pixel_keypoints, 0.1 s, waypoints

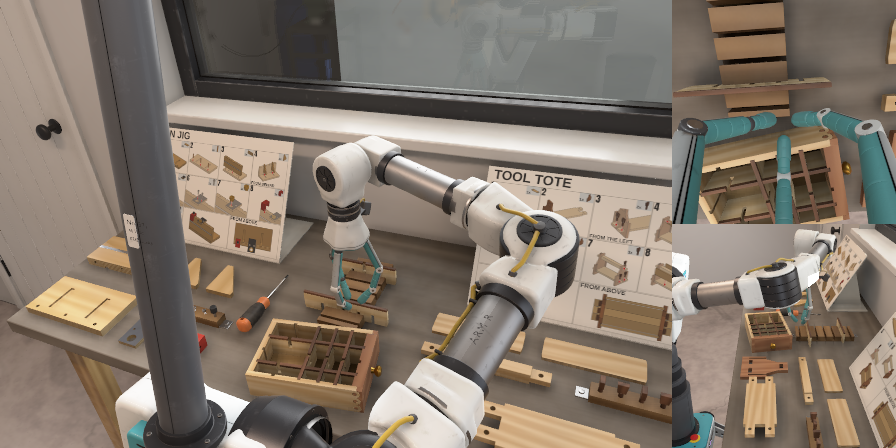R 33 151 1111, 9 84 54, 52 43 -74, 20, tips 0 -16 200, 14 8 200, -14 8 199. Base. Camera 831, -9 -83 -55

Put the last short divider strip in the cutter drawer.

R518495576521557571522571574t500500500i500500500m500500500 B500500500
